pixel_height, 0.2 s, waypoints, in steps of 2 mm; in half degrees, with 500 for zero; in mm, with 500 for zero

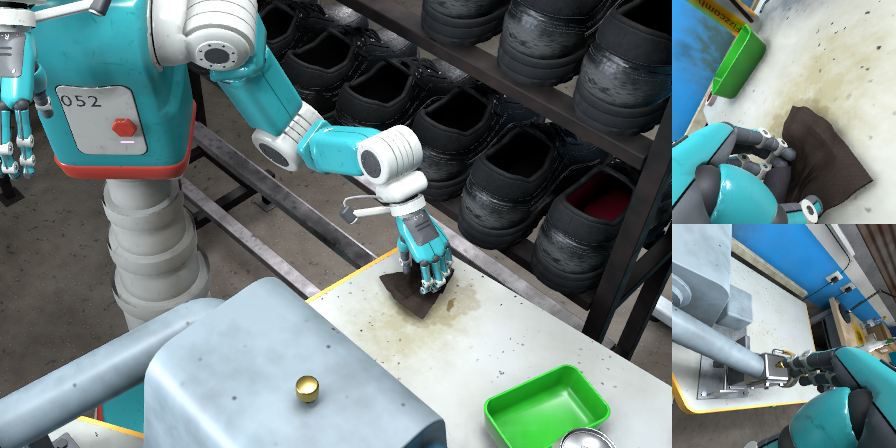R -251 442 524, 0 100 0, 0 0 -100, 63, tips 10 -8 81, 14 69 82, 3 70 83, -8 70 80, -19 69 68. L 107 779 657, 1 100 -2, -56 2 83, 28, tips 10 -12 82, 14 -50 83, 3 -50 82, -8 -45 80, -18 -46 72. Camera 1550, 0 72 69, 100 -1 0

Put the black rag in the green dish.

R034138554500500500500 L404286385500500500501t500500500m500500500r500500500l500500500
